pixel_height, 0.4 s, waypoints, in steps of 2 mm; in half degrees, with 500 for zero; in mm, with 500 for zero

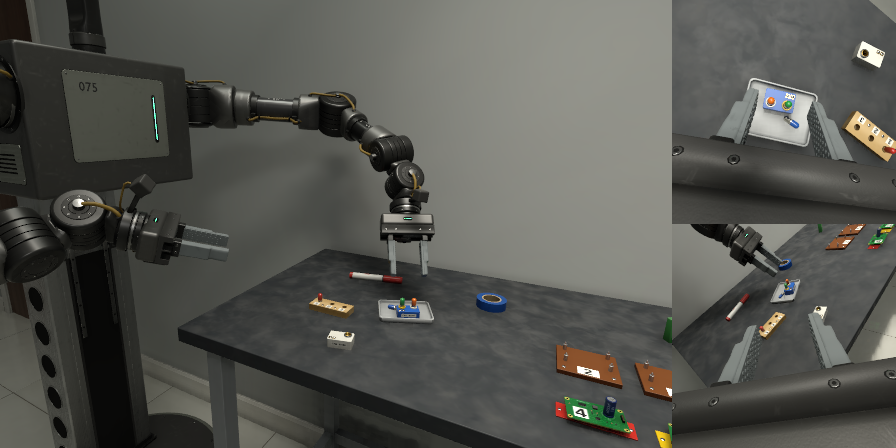R -194 200 638, 92 28 28, 26 12 -96, 50. L 153 289 766, -2 80 -60, -100 0 3, 53. Camera 1206, 0 24 97, 100 -1 0

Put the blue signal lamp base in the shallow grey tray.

R220246503500500500500 L408260468500500500500
